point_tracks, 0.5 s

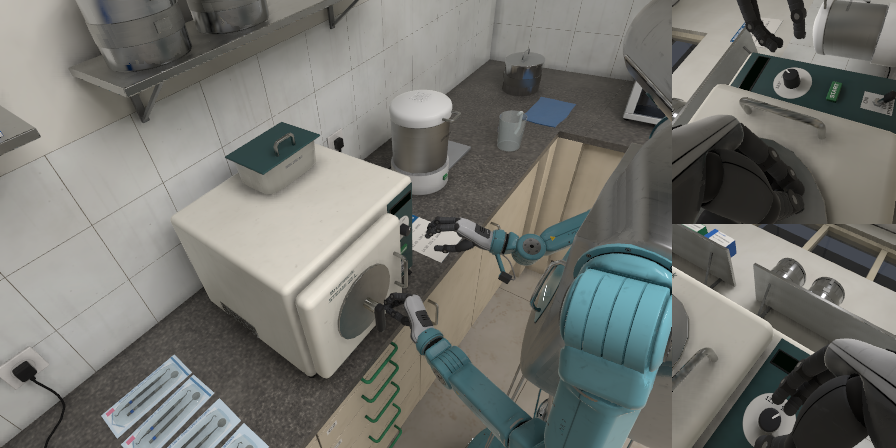R 254 43 1085, -77 26 58, -54 -76 -37, 32, tips 15 23 124, 21 70 125, 4 70 125. L 136 209 1051, -58 8 81, 4 100 -7, 0, tips 15 -41 124, 22 -51 125, 4 -49 125. Camera 1002, -12 -74 -66
0: (478.8, 227.9, 1.015)
1: (438.2, 247.2, 1.094)
2: (429.1, 232.2, 1.076)
3: (0.015, 0.023, 0.124)
4: (0.021, 0.070, 0.125)
5: (0.004, 0.070, 0.125)
10: (426.1, 311.5, 0.953)
11: (389.9, 311.2, 1.050)
12: (389.5, 303.1, 1.051)
13: (0.015, -0.041, 0.124)
14: (0.022, -0.051, 0.125)
15: (0.004, -0.049, 0.125)

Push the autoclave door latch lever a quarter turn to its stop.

0: (478.8, 227.9, 1.015)
1: (438.1, 247.2, 1.095)
2: (429.1, 232.2, 1.076)
4: (0.021, 0.070, 0.126)
10: (422.3, 312.0, 0.954)
11: (386.3, 312.4, 1.050)
12: (385.8, 304.3, 1.052)
13: (0.015, -0.044, 0.124)
14: (0.021, -0.048, 0.125)
